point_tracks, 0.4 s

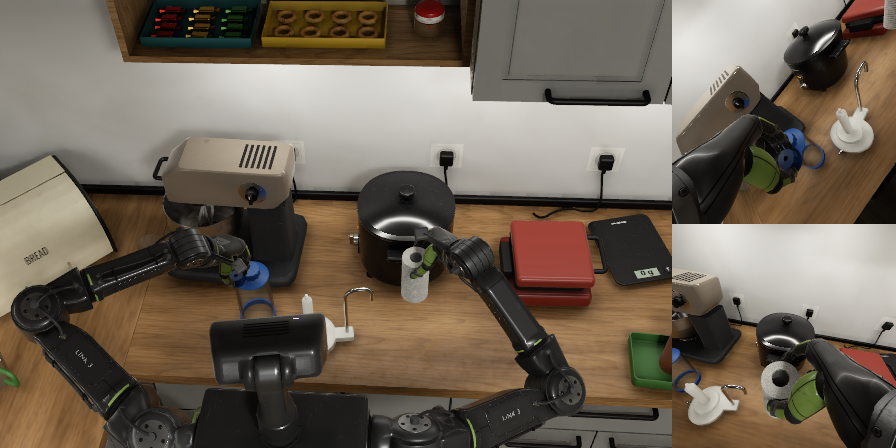R 173 79 1710, -46 51 73, 21 -73 65, 51, tips 15 14 124, 24 79 125, 6 79 125, -10 43 56, -22 42 51. L -219 113 1768, 4 68 74, -44 68 -59, 24, tips 15 -26 124, 24 -65 125, 7 -67 125, -10 -43 56, -22 -42 51. Camera 1637, -4 -67 -74
0: (448.6, 232.0, 1.623)
1: (414.2, 273.4, 1.687)
2: (418.9, 247.9, 1.733)
3: (0.015, 0.014, 0.124)
4: (0.024, 0.079, 0.125)
5: (0.006, 0.079, 0.125)
6: (-0.010, 0.043, 0.056)
7: (-0.022, 0.042, 0.051)
10: (227.0, 238.2, 1.680)
11: (229.6, 281.8, 1.755)
12: (240.0, 267.3, 1.781)
13: (0.015, -0.026, 0.124)
14: (0.024, -0.065, 0.125)
15: (0.007, -0.067, 0.125)
16: (-0.010, -0.043, 0.056)
17: (-0.022, -0.042, 0.051)

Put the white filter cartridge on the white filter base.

0: (402.3, 224.6, 1.643)
1: (373.2, 268.6, 1.701)
2: (371.5, 248.5, 1.738)
3: (0.017, 0.046, 0.116)
4: (0.022, 0.062, 0.122)
5: (0.006, 0.065, 0.121)
6: (-0.011, 0.042, 0.056)
7: (-0.021, 0.041, 0.051)
10: (226.8, 238.2, 1.680)
11: (231.2, 279.3, 1.760)
12: (238.1, 269.7, 1.777)
13: (0.017, -0.039, 0.121)
14: (0.023, -0.058, 0.123)
15: (0.007, -0.061, 0.124)
